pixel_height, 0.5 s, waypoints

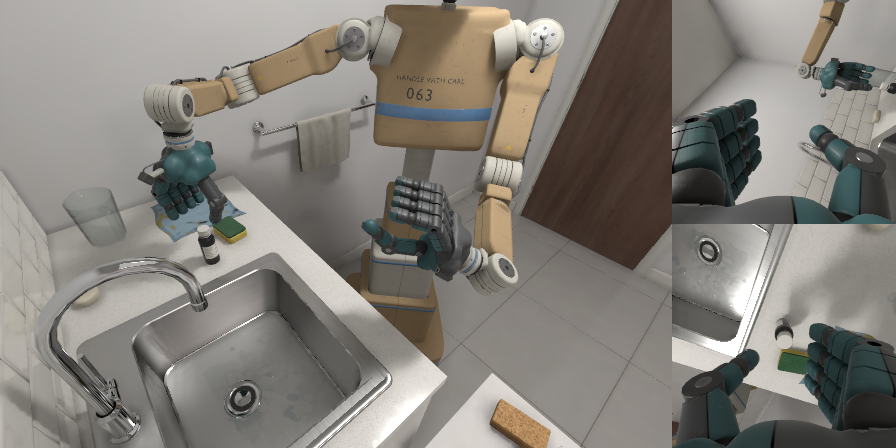R -340 490 673, -3 100 3, -89 -4 46, 70, tips 0 -51 180, 43 45 183, 14 45 183, -14 45 183, -43 45 183. L 109 378 506, -87 -48 13, -44 86 27, 75, tips 0 52 181, 43 -49 184, 14 -49 184, -14 -49 184, -43 -49 184. Camera 673, 1 62 78, 100 -2 0

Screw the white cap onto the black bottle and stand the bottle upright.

R195197216500500499505t500499500i500503500m500503500r500503500l500503500 L388214295500500500501t500501500i500500500m500500500r500500500l500500500
